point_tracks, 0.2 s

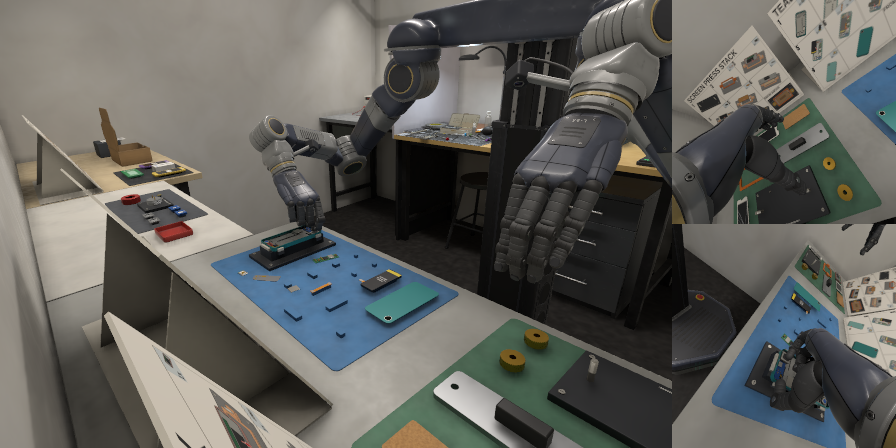R -64 12 904, 6 92 38, 60 27 -75, 21, tips 17 22 107, 17 72 108, 6 43 71, -10 41 62, -22 41 57. L 218 22 428, 5 92 38, 77 -28 57, 96, tips 15 12 123, 21 -106 124, 4 -106 125, -13 -107 122, -28 -104 102. Base. Camera 386, -5 -92 -38
0: (302.5, 178.0, 0.858)
1: (302.3, 225.9, 0.919)
2: (312.0, 231.0, 0.888)
3: (0.017, 0.022, 0.107)
4: (0.017, 0.072, 0.108)
5: (0.006, 0.043, 0.071)
6: (-0.010, 0.041, 0.062)
7: (-0.022, 0.041, 0.057)
10: (552.5, 131.9, 0.382)
11: (559.1, 228.1, 0.461)
12: (507.4, 261.2, 0.394)
13: (0.015, 0.012, 0.123)
14: (0.021, -0.106, 0.124)
15: (0.004, -0.106, 0.125)
16: (-0.013, -0.107, 0.122)
17: (-0.028, -0.104, 0.102)
base: (0.000, 0.000, 0.000)

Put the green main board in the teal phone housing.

0: (302.1, 176.4, 0.857)
1: (301.9, 224.5, 0.918)
2: (311.6, 229.5, 0.887)
3: (0.017, 0.021, 0.107)
5: (0.006, 0.043, 0.074)
6: (-0.010, 0.041, 0.064)
10: (552.8, 131.8, 0.382)
11: (559.2, 228.1, 0.461)
12: (507.6, 261.1, 0.394)
